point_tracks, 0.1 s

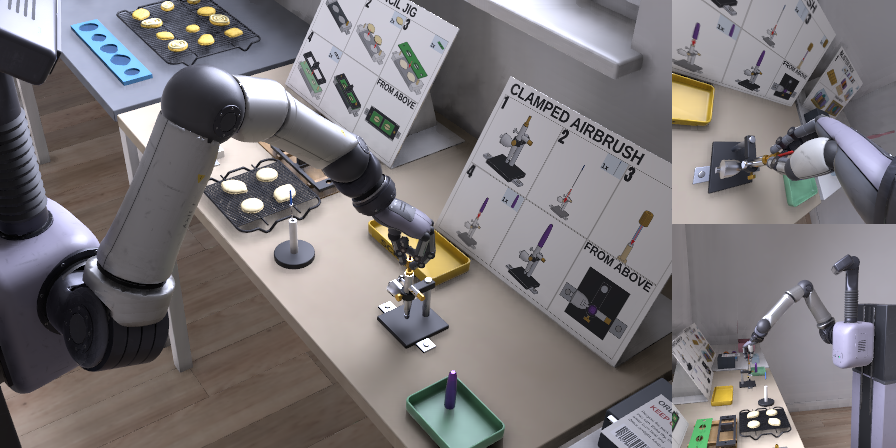R 110 52 1305, 1 80 60, 97 13 -18, 2, tips 13 31 105, 20 46 105, 5 46 105, -8 34 49. Base. Camera 972, -1 -80 -61
0: (412.2, 192.3, 1.233)
1: (401.3, 257.2, 1.307)
2: (416.2, 259.2, 1.303)
3: (0.013, 0.031, 0.105)
4: (0.020, 0.046, 0.105)
5: (0.005, 0.046, 0.105)
6: (-0.008, 0.034, 0.049)
base: (0.000, 0.000, 0.000)

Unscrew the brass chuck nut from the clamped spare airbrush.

0: (411.5, 192.6, 1.232)
1: (402.0, 260.0, 1.301)
2: (414.2, 256.8, 1.307)
3: (0.013, 0.041, 0.102)
4: (0.019, 0.042, 0.103)
5: (0.005, 0.043, 0.104)
6: (-0.008, 0.035, 0.048)
